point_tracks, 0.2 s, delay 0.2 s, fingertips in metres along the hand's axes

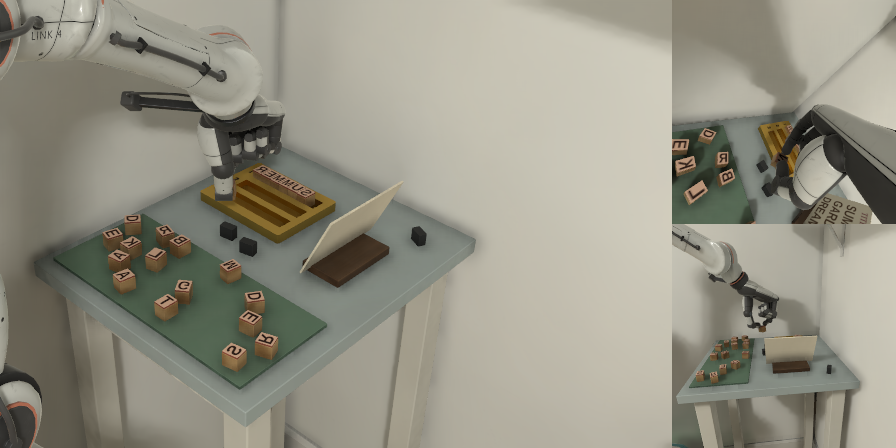R -155 -55 1272, -2 79 61, 5 -61 79, 4, tips 25 48 154, 26 83 157, 9 64 89, -14 60 80, -31 60 73. Camera 769, 6 -83 -55
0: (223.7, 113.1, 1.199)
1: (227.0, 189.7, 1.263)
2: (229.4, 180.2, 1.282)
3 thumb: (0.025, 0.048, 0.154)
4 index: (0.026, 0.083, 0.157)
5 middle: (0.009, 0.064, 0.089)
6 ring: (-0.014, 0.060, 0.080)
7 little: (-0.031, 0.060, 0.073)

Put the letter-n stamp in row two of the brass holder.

0: (236.1, 99.3, 1.265)
1: (239.2, 171.1, 1.332)
2: (235.4, 163.9, 1.347)
3 thumb: (0.025, 0.052, 0.152)
4 index: (0.026, 0.079, 0.154)
6 ring: (-0.014, 0.060, 0.079)
